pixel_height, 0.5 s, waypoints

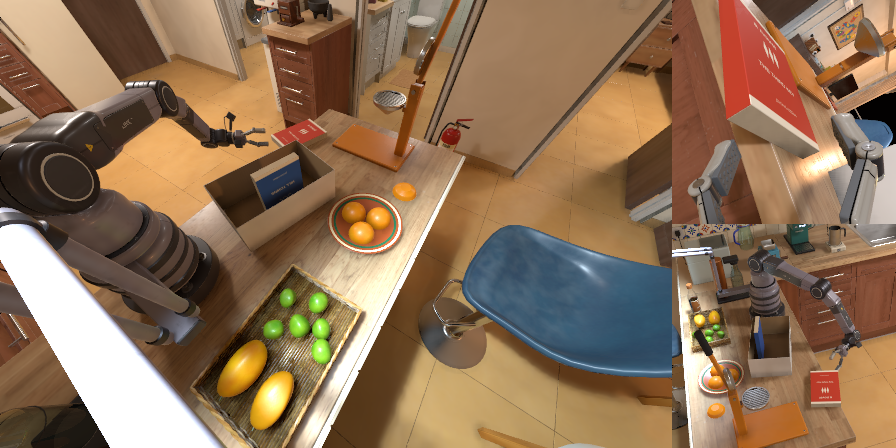R -278 522 770, 99 9 15, 13 -94 -31, 66. Camera 555, 0 82 57, 100 0 0

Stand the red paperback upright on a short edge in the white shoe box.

R276138011468481483500
